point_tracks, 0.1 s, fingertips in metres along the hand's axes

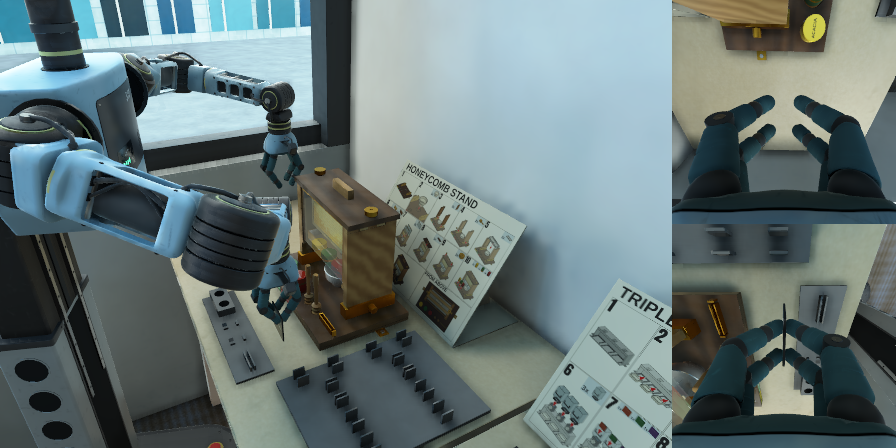R -118 175 939, -2 86 51, -89 22 -40, 0, tips 18 -6 131, 19 7 131, -19 6 131, -19 -7 130. L -143 -120 1259, 1 88 48, -89 23 -40, 19, tips 19 18 131, 19 -17 131, -19 -17 131, -19 18 131. Base. Camera 717, 0 -88 -48
0: (273.4, 261.1, 0.879)
1: (281.1, 308.6, 0.943)
2: (271.7, 311.5, 0.935)
3 thumb: (0.018, -0.006, 0.131)
4 index: (0.019, 0.007, 0.131)
5 middle: (-0.019, 0.006, 0.131)
6 ring: (-0.019, -0.007, 0.130)
10: (279.1, 135.6, 1.201)
11: (275.3, 180.0, 1.251)
12: (288.6, 177.3, 1.266)
13 thumb: (0.019, 0.018, 0.131)
14 index: (0.019, -0.017, 0.131)
15 middle: (-0.019, -0.017, 0.131)
16 ring: (-0.019, 0.018, 0.131)
base: (0.000, 0.000, 0.000)

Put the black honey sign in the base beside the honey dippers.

0: (311.4, 245.5, 0.900)
1: (315.4, 291.3, 0.970)
2: (306.5, 294.1, 0.962)
3 thumb: (0.018, 0.009, 0.122)
4 index: (0.019, -0.017, 0.116)
5 middle: (-0.019, -0.017, 0.117)
6 ring: (-0.019, 0.014, 0.119)
10: (279.2, 135.7, 1.202)
11: (275.2, 180.1, 1.251)
12: (288.8, 177.4, 1.267)
13 thumb: (0.019, 0.017, 0.131)
14 index: (0.019, -0.018, 0.131)
15 middle: (-0.019, -0.018, 0.131)
